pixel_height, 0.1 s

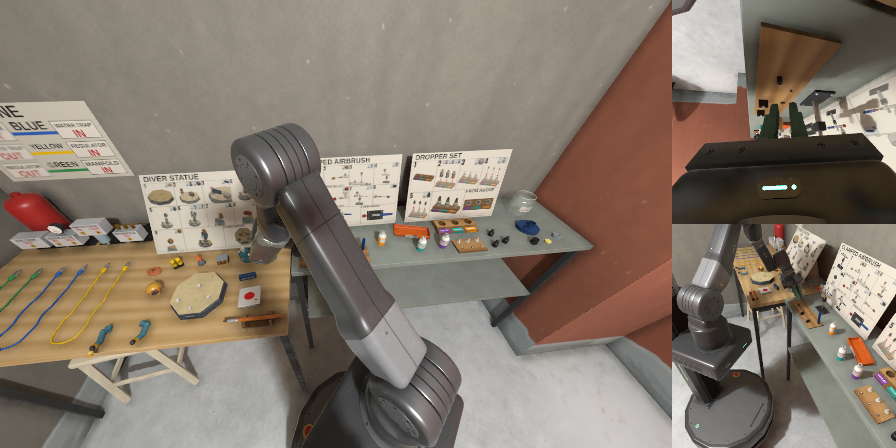R -67 621 545, 62 72 30, -43 -1 90, 14. Base. Head 36 42. Camera 681, 0 67 74, 100 0 0

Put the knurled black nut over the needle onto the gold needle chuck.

R315250054500499498500 B500500500
